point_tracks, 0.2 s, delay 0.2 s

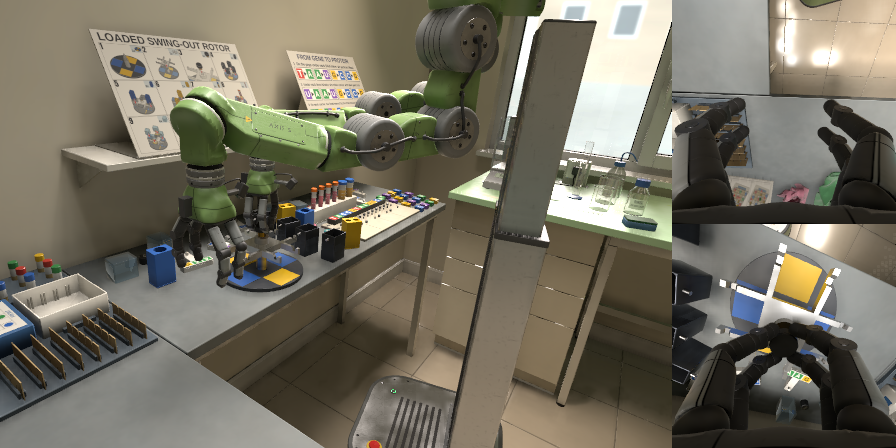R -189 5 1064, -7 94 35, -24 32 -92, 10, tips 19 -12 146, 18 13 146, -18 10 146, -18 -10 145. L -221 73 729, -7 93 35, 82 25 -51, 87, tips 18 52 147, 18 -51 146, -18 -51 147, -18 51 147. Base. Camera 527, 7 -93 -35
0: (261.0, 179.3, 1.023)
1: (263.1, 223.2, 1.078)
2: (258.4, 227.0, 1.051)
3: (0.019, -0.012, 0.146)
4: (0.018, 0.013, 0.146)
5: (-0.018, 0.010, 0.146)
6: (-0.018, -0.010, 0.145)
10: (205.6, 199.4, 0.687)
11: (229.5, 274.6, 0.702)
12: (188.6, 256.0, 0.756)
13: (0.018, 0.052, 0.147)
14: (0.018, -0.051, 0.146)
15: (-0.018, -0.051, 0.147)
16: (-0.018, 0.051, 0.147)
base: (0.000, 0.000, 0.000)

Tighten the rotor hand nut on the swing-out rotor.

0: (261.7, 179.1, 1.022)
1: (265.2, 224.5, 1.068)
2: (257.4, 225.1, 1.060)
3: (0.018, 0.001, 0.140)
4: (0.018, -0.005, 0.138)
5: (-0.018, -0.005, 0.138)
6: (-0.018, 0.005, 0.138)
10: (206.0, 199.4, 0.687)
11: (230.0, 274.6, 0.702)
12: (188.7, 255.9, 0.756)
15: (-0.018, -0.052, 0.147)
